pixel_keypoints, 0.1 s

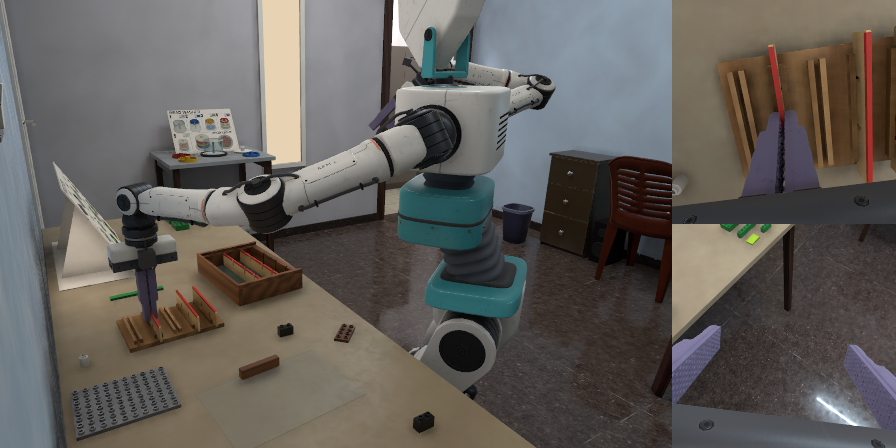R 151 -321 1596, -64 61 46, 47 -16 87, 128. L -406 195 1066, -1 95 30, 83 -16 53, 3. Base. Camera 553, 1 -95 -30

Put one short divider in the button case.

R571312500 L309552498318627497310630500
